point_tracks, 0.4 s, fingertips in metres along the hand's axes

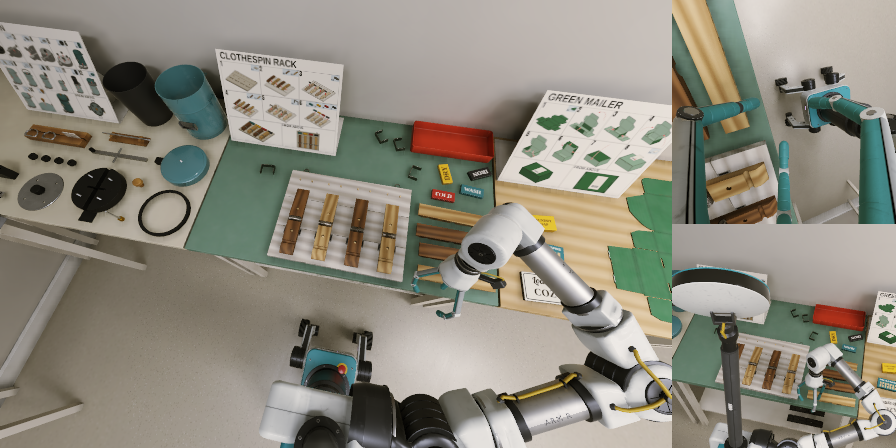R 271 200 698, -4 58 82, -79 48 -38, 75, tips 0 -44 199, 38 22 199, -38 22 199. Base. Camera 1635, -1 -36 -93
0: (450.5, 277.8, 0.600)
1: (443.2, 285.1, 0.716)
2: (421.2, 305.3, 0.680)
3 thumb: (0.000, -0.044, 0.199)
4 index: (0.038, 0.022, 0.199)
5 middle: (-0.038, 0.022, 0.199)
base: (0.000, 0.000, 0.000)

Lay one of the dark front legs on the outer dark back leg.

0: (456.7, 276.2, 0.603)
1: (438.4, 276.0, 0.730)
2: (437.3, 308.6, 0.679)
5 middle: (-0.038, 0.023, 0.199)
